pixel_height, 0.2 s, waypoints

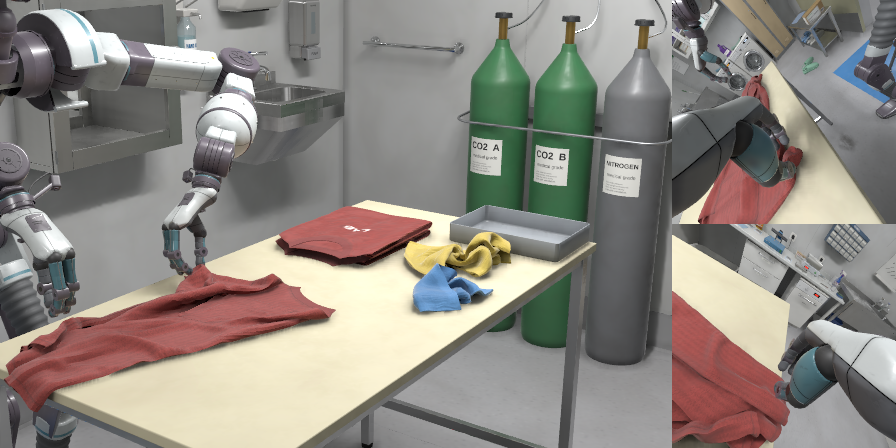R -499 629 1587, 0 100 -1, 69 -1 -72, 21, tips 22 39 152, 29 79 154, 6 82 154. L -327 718 2045, 18 98 -13, 59 0 81, 33, tips 22 -31 153, 30 -85 154, 6 -84 155. Base. Camera 764, 0 29 96, 100 0 0

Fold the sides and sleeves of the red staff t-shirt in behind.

R055302132500500500511t499492502i500505501m500502501 L191260051502499503501t499500500i500500500m500500500
